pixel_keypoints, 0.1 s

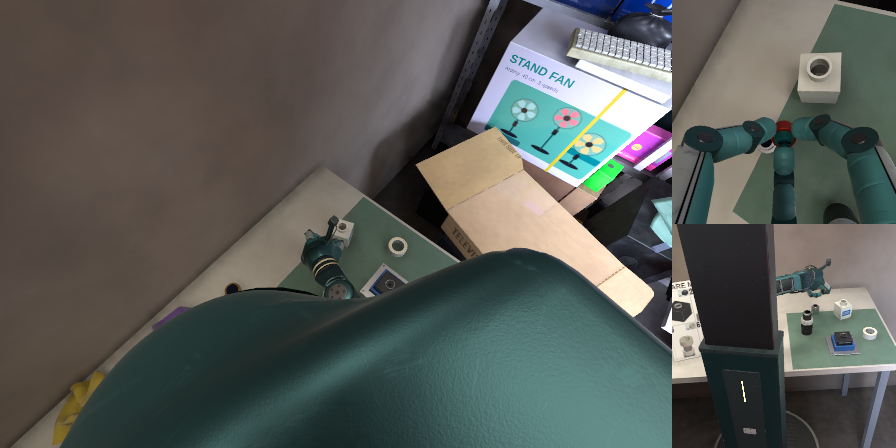R -36 53 840, -1 -21 98, 66 73 17, 16, tips 0 -17 152, 14 8 152, -14 8 152. Base. Camera 915, 0 -46 -89

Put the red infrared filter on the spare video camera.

R503560474503535481508546476t500508497i491495495m509494495 B500500500
